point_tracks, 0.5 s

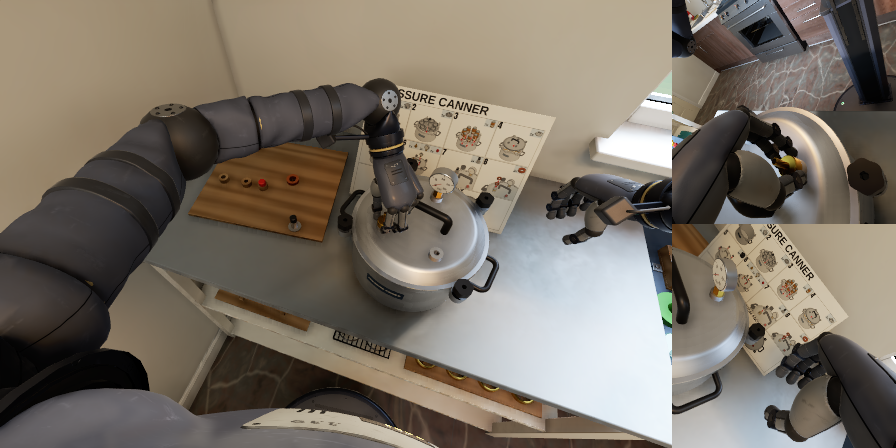R 381 2 538, 0 55 84, -7 -83 55, 34, tips 16 22 124, 21 71 125, 4 72 125, -13 72 121, -28 74 109. L 97 -7 635, 1 55 83, -37 -77 51, 15, tips 24 -31 124, 25 -63 126, 4 -60 124, -10 -43 56, -22 -41 51. Base. Head 12 57. Camera 728, 0 -55 -84
0: (614.2, 176.0, 0.437)
1: (569.9, 238.0, 0.523)
2: (555.1, 210.9, 0.552)
3: (0.016, 0.022, 0.124)
4: (0.021, 0.071, 0.125)
5: (0.004, 0.072, 0.125)
6: (-0.013, 0.072, 0.121)
7: (-0.028, 0.074, 0.109)
10: (392.6, 178.8, 0.535)
11: (379.9, 212.5, 0.644)
12: (388.0, 226.2, 0.626)
13: (0.024, -0.031, 0.124)
14: (0.025, -0.063, 0.126)
15: (0.004, -0.060, 0.124)
16: (-0.010, -0.043, 0.056)
17: (-0.022, -0.041, 0.051)
base: (0.000, 0.000, 0.000)
head: (0.201, 0.991)

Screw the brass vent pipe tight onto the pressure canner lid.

0: (614.6, 176.2, 0.437)
1: (570.2, 238.2, 0.523)
2: (555.3, 211.0, 0.553)
3: (0.015, 0.022, 0.124)
4: (0.022, 0.072, 0.125)
10: (392.9, 178.9, 0.535)
11: (377.2, 207.4, 0.651)
12: (391.1, 231.5, 0.619)
13: (0.017, -0.015, 0.124)
14: (0.024, -0.078, 0.125)
15: (0.006, -0.076, 0.124)
16: (-0.010, -0.039, 0.059)
17: (-0.021, -0.038, 0.054)
